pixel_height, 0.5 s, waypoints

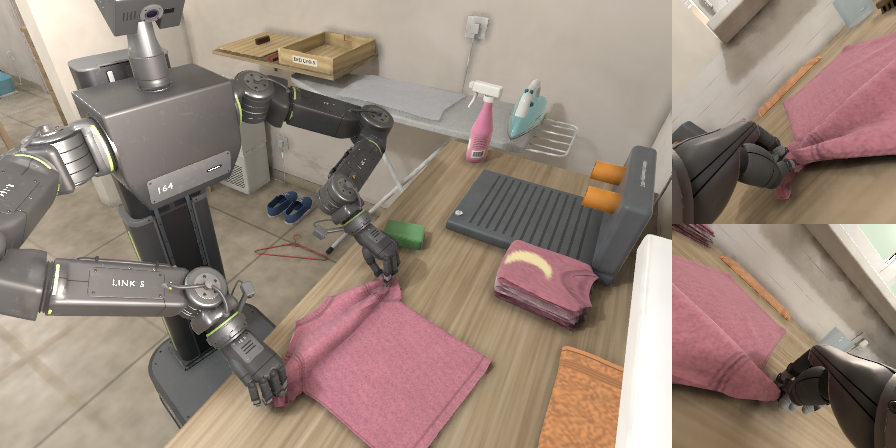R -100 627 362, 19 97 -15, 76 -24 -61, 0, tips 12 53 97, 20 48 107, 4 31 98, -10 39 102, -23 40 92. L 98 627 615, 19 97 -16, -75 25 61, 0, tips 17 -42 101, 18 -50 107, 6 -41 103, -10 -40 102, -23 -41 92. Base. Camera 647, 0 62 79, 100 0 0

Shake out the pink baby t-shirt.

R274388020507500508514t501470508i497501498m499522508r500510500l500511500 L382277020507500509517t494519504i499498499m498486503r500489500l499488499
